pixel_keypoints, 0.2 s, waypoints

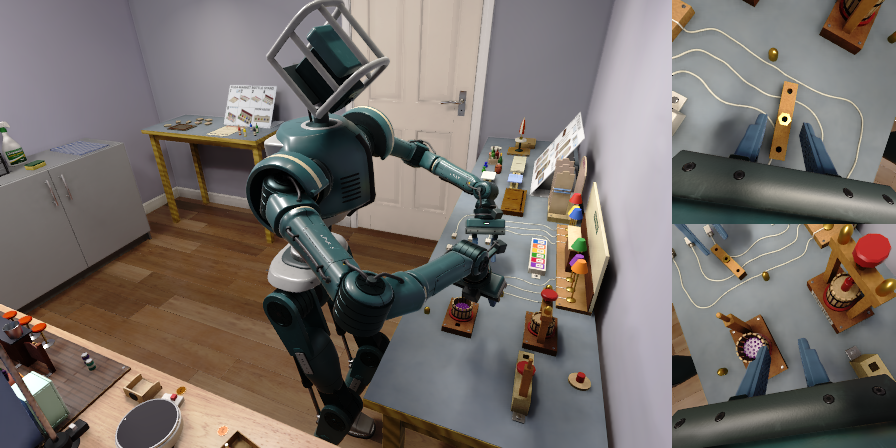R 361 180 998, 41 53 74, 74 27 -61, 35. L 459 106 1267, -4 100 -4, -98 -3 17, 42. Base. Camera 777, -6 -88 -48

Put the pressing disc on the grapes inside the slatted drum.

R645592476646616476670635465 L647492500 B500500500
